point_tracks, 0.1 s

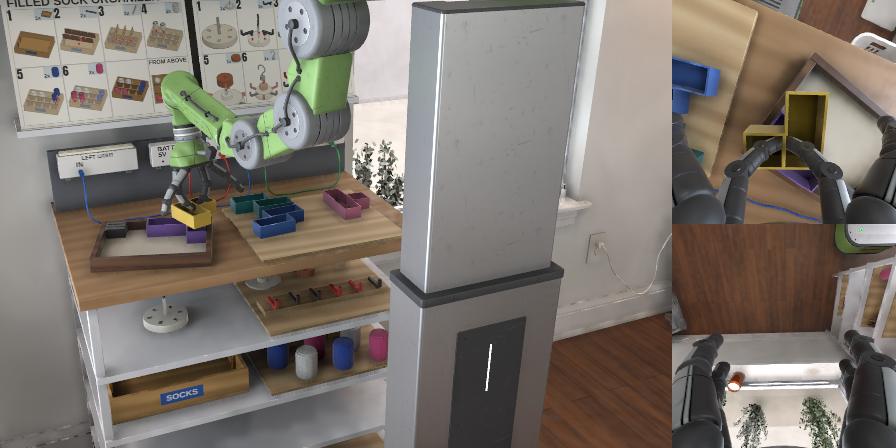R 536 -296 2057, -1 92 40, -91 15 -37, 126, tips 18 -74 147, 18 74 147, -18 74 147, -18 -74 147. L -306 -43 1726, 12 96 26, -73 26 -63, 126, tips 18 98 131, 18 -104 128, -18 -7 146, -18 8 146. Base. Camera 1591, 1 -92 -40
0: (540.7, 67.7, 2.010)
1: (557.5, 109.8, 2.085)
2: (512.9, 115.2, 2.030)
3: (0.018, -0.074, 0.147)
4: (0.018, 0.074, 0.147)
5: (-0.018, 0.074, 0.147)
6: (-0.018, -0.074, 0.147)
10: (189.9, 151.5, 1.695)
11: (170.7, 212.2, 1.680)
12: (225.5, 196.4, 1.772)
13: (0.018, 0.098, 0.131)
14: (0.018, -0.104, 0.128)
15: (-0.018, -0.007, 0.146)
16: (-0.018, 0.008, 0.146)
base: (0.000, 0.000, 0.000)

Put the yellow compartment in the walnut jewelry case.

0: (540.6, 67.6, 2.010)
1: (557.4, 109.8, 2.085)
2: (512.8, 115.1, 2.030)
10: (174.1, 153.6, 1.683)
11: (159.2, 215.7, 1.662)
12: (208.0, 197.2, 1.770)
15: (-0.018, 0.010, 0.137)
16: (-0.018, -0.010, 0.137)
